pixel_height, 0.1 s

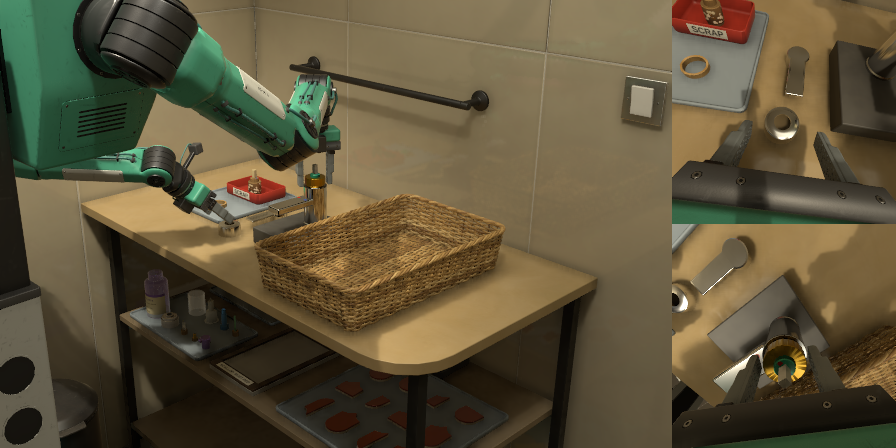R -48 623 1859, 0 100 0, 96 0 29, 57. L -278 711 1870, 53 71 47, 67 -1 -74, 76. Base. Camera 771, 0 37 93, 100 0 0

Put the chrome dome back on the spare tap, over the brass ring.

R313178148500499500502 L217212060
